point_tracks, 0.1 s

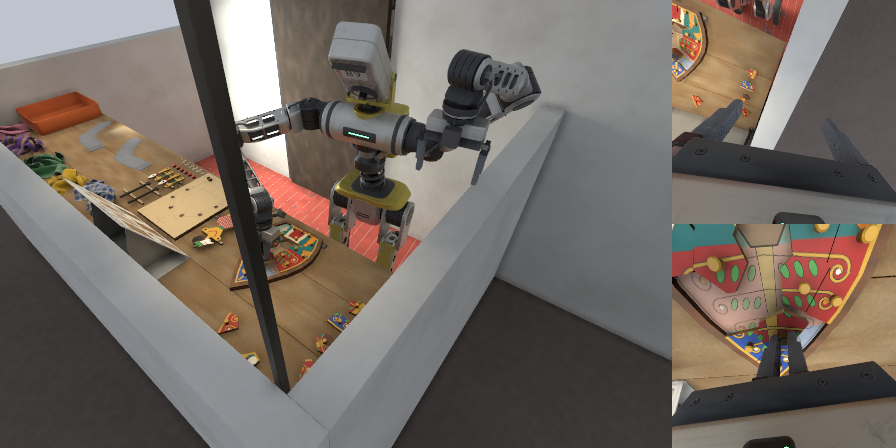R -251 107 1243, -6 83 55, 87 31 -37, 11. L 239 -115 768, 1 75 66, 87 32 -37, 110. Base. Camera 960, -1 -75 -66
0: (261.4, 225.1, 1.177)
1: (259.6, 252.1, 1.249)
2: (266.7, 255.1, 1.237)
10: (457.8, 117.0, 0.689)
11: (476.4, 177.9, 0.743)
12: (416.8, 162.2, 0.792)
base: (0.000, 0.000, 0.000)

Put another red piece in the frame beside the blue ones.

0: (261.4, 225.6, 1.178)
1: (260.9, 253.0, 1.248)
2: (265.5, 255.0, 1.241)
